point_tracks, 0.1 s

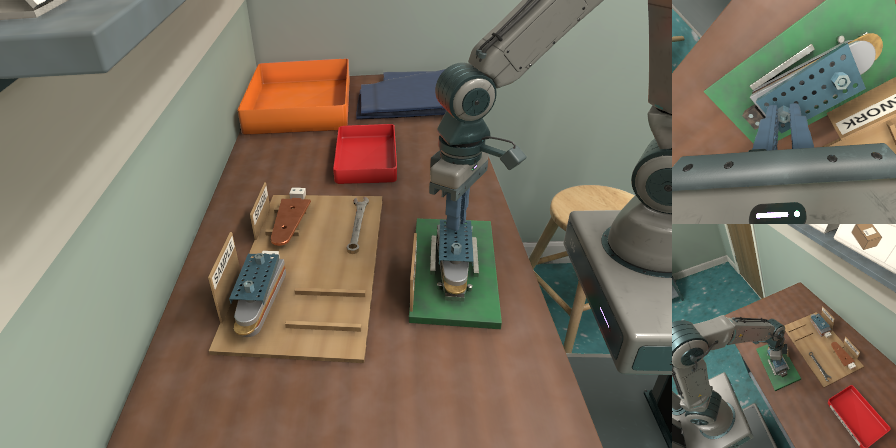R 202 -8 913, 7 82 57, -61 49 -62, 13. Base. Camera 617, -7 -81 -58
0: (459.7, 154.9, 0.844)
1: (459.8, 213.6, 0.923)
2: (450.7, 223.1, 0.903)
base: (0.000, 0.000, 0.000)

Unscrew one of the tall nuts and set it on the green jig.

0: (460.6, 154.5, 0.843)
1: (456.2, 213.5, 0.923)
2: (454.7, 222.4, 0.902)
